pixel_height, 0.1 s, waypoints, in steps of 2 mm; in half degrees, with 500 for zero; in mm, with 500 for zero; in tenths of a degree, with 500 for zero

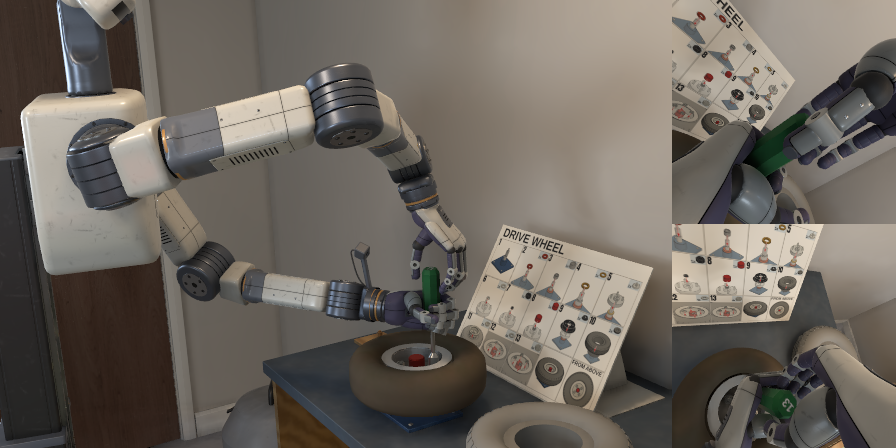R 145 456 1427, -33 94 10, 90 34 -27, 39, tips 15 20 124, 21 74 125, 3 74 125, -12 75 122, -28 76 109. L 173 509 1375, 47 3 -88, -88 -6 -47, 10, tips 15 -7 124, 19 -31 83, 6 -33 82, -9 -30 79, -18 -32 71. Base. Camera 1562, -1 24 97, 100 6 0

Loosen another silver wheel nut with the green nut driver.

R430277553500608500499t500499500i500500500m500500500r500500500l500499500 L451314526500500500501t499500500i500500499m500500500r500500499l501500501 B500500500
